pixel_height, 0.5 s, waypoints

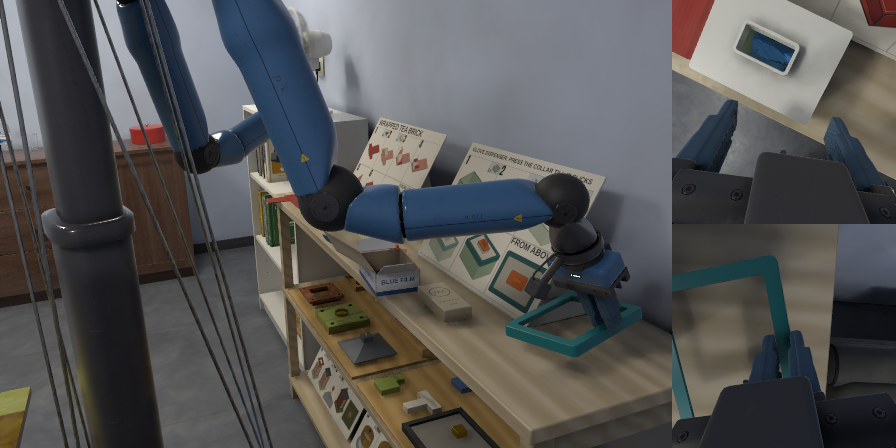R 395 426 812, 43 89 14, 55 -14 -82, 14. L -77 377 1615, 25 91 34, 58 14 -80, 87. Base. Camera 520, -1 30 95, 100 4 0

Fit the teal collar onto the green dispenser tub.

R587263169471436484487 L313177143501499501500
